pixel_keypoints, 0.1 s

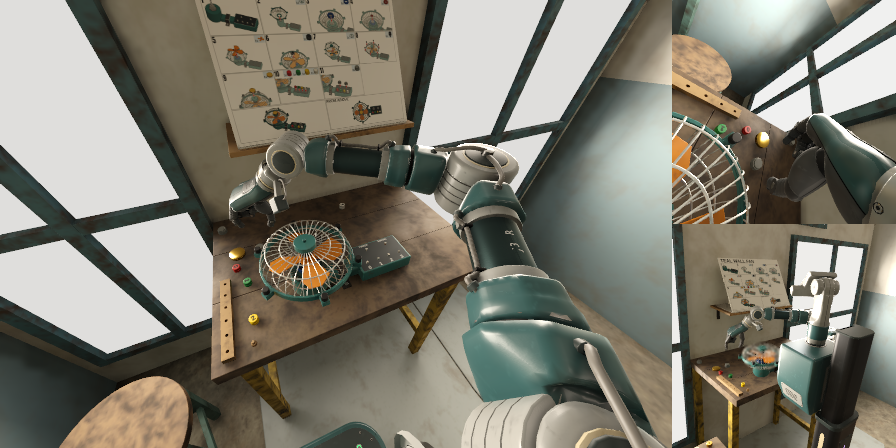R -201 -1 560, -6 58 81, -99 4 -11, 36, tips 15 12 124, 15 83 126, 6 43 74, -10 40 66, -22 39 60. Base. Head -21 43. Camera 499, -2 -75 -66

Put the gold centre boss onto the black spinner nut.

R397467560423516541398515543t500499500i500500500m500500500r500500500l501500499 B500500500
